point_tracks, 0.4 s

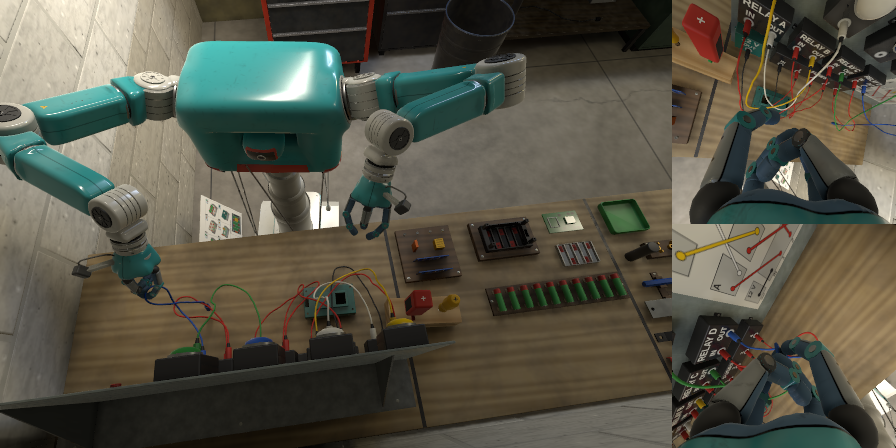R -403 149 734, -7 83 55, 11 -54 83, 0, tips 0 22 80, 5 0 121, 0 -7 98, -5 0 122. L 55 17 726, -19 86 48, -23 44 -87, 0, tips 0 -22 80, 15 0 123, 0 8 98, -15 0 123. Base. Camera 1860, 1 -42 -91
0: (131.3, 248.5, 0.668)
1: (142.8, 296.5, 0.726)
2: (148.1, 289.8, 0.742)
3: (0.000, 0.022, 0.080)
4: (0.005, 0.000, 0.121)
5: (0.000, -0.007, 0.098)
6: (-0.005, 0.000, 0.122)
10: (375.2, 178.9, 0.669)
11: (360.6, 233.5, 0.718)
12: (362.2, 229.1, 0.735)
13: (0.000, -0.022, 0.080)
14: (0.015, 0.000, 0.123)
15: (0.000, 0.008, 0.098)
16: (-0.015, 0.000, 0.123)
base: (0.000, 0.000, 0.000)

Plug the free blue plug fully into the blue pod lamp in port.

0: (104.8, 256.4, 0.633)
1: (116.7, 305.5, 0.692)
2: (123.4, 298.3, 0.708)
3: (0.000, 0.024, 0.085)
4: (0.002, 0.000, 0.120)
5: (0.000, -0.016, 0.087)
6: (-0.002, 0.000, 0.120)
10: (375.2, 179.1, 0.669)
11: (360.6, 233.6, 0.718)
12: (362.2, 229.2, 0.735)
13: (0.000, -0.023, 0.085)
15: (0.000, 0.017, 0.087)
